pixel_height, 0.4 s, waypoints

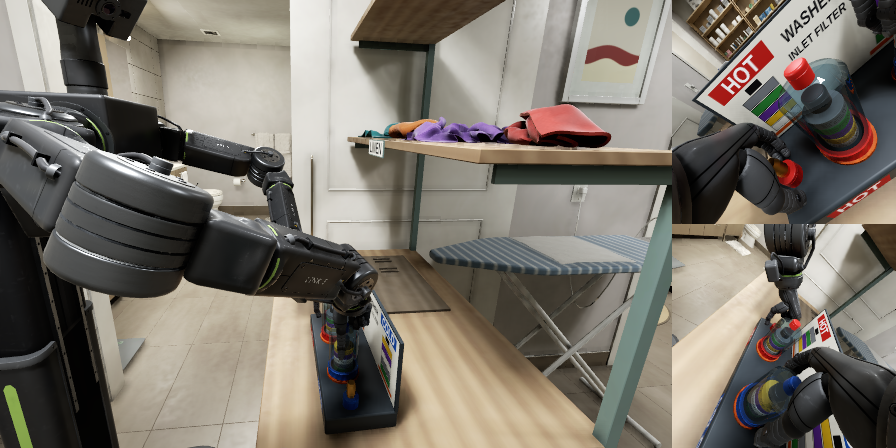R 25 378 534, 0 100 -3, 16 3 99, 71, tips 13 -2 105, 20 82 105, 6 82 105, -9 34 53, -18 33 47. L -6 441 734, -1 100 0, -98 -1 -20, 42, tips 13 -12 104, 20 -66 105, 5 -66 105, -8 -34 52, -18 -33 47. Base. Camera 493, 1 27 96, 100 -2 0

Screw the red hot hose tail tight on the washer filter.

R343337116503422501498t499501500i500498500m500498500r500500502l501500500 L329311053502424499501t499499500i500500500m500500501r500500503l500500502 B500500500
